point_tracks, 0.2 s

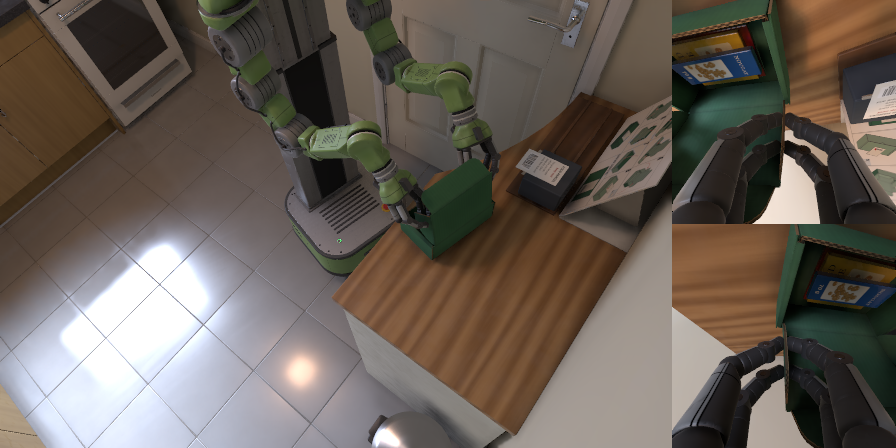R 213 -6 1162, 59 74 34, 68 -67 30, 0, tips 18 -4 146, 18 9 146, -18 8 146, -18 -5 145. L 383 -124 1203, 39 87 29, 90 -43 8, 0, tips 18 5 147, 18 -7 147, -18 -9 146, -18 4 146. Base. Camera 1962, -14 -50 -85
0: (394.4, 183.6, 1.121)
1: (418.1, 223.2, 1.159)
2: (423.1, 217.8, 1.165)
3: (0.018, -0.004, 0.146)
4: (0.018, 0.009, 0.146)
5: (-0.018, 0.008, 0.146)
6: (-0.018, -0.005, 0.145)
10: (469.2, 131.4, 1.168)
11: (487.0, 173.1, 1.203)
12: (480.2, 176.3, 1.202)
13: (0.018, 0.005, 0.147)
14: (0.018, -0.007, 0.147)
15: (-0.018, -0.009, 0.146)
16: (-0.018, 0.004, 0.146)
base: (0.000, 0.000, 0.000)

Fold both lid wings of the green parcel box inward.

0: (398.6, 178.5, 1.134)
1: (419.1, 220.9, 1.164)
2: (425.1, 216.2, 1.168)
3: (0.018, 0.011, 0.138)
4: (0.018, -0.013, 0.134)
5: (-0.018, -0.014, 0.134)
6: (-0.018, 0.013, 0.136)
10: (460.8, 135.1, 1.174)
11: (483.6, 174.0, 1.206)
12: (477.7, 178.1, 1.202)
13: (0.018, -0.011, 0.138)
14: (0.018, 0.017, 0.134)
15: (-0.018, 0.013, 0.134)
16: (-0.018, -0.017, 0.134)
